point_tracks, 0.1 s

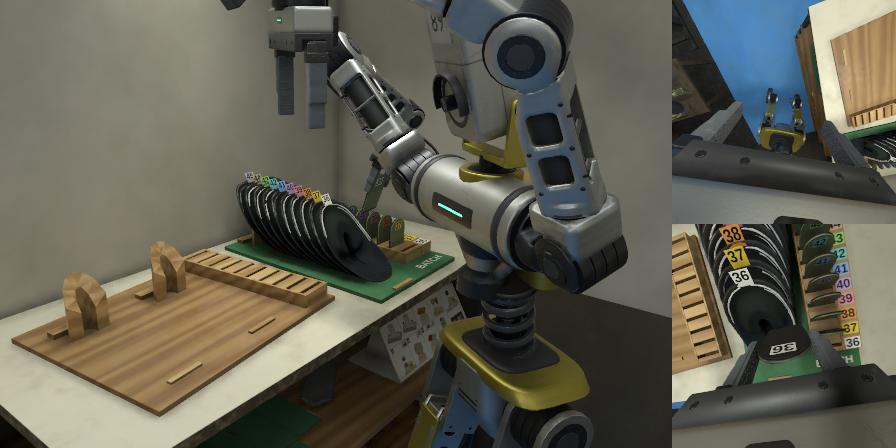R 108 -104 1544, -34 78 52, 60 -24 76, 68. L -45 -140 729, -1 95 32, -36 -30 88, 110. Base. Camera 628, 1 -95 -31
0: (393.8, 144.7, 1.481)
1: (366.5, 186.9, 1.510)
2: (384.9, 180.4, 1.577)
10: (297.8, 7.5, 0.691)
11: (284.0, 104.1, 0.786)
12: (316.2, 117.6, 0.671)
base: (0.000, 0.000, 0.000)

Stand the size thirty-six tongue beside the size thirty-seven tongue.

0: (413.4, 152.9, 1.499)
1: (385.6, 192.7, 1.536)
2: (401.4, 186.7, 1.594)
10: (297.7, 7.5, 0.691)
11: (283.9, 104.1, 0.787)
12: (316.0, 117.5, 0.672)
